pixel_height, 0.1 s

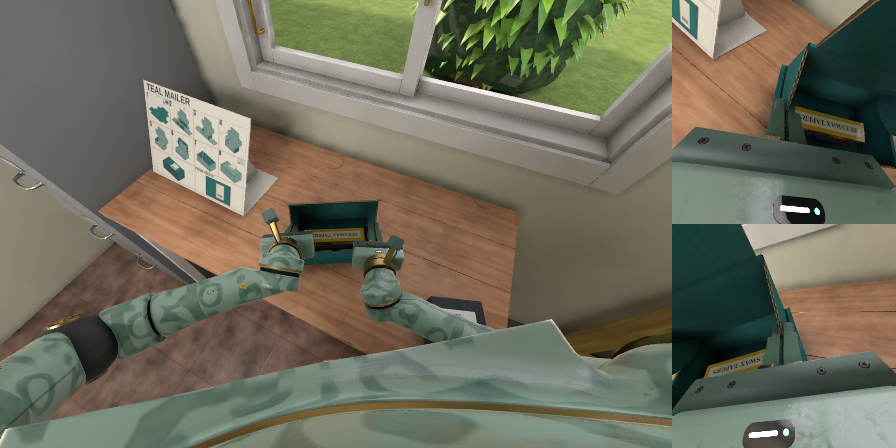R 97 552 357, 2 26 97, 100 6 -4, 2. L -110 549 347, -5 60 80, 100 -3 8, 2. Base. Head -10 56. Camera 672, 0 83 55, 100 0 0

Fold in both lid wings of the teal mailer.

R373230110511501498498 L291233114511501500498 B500500500
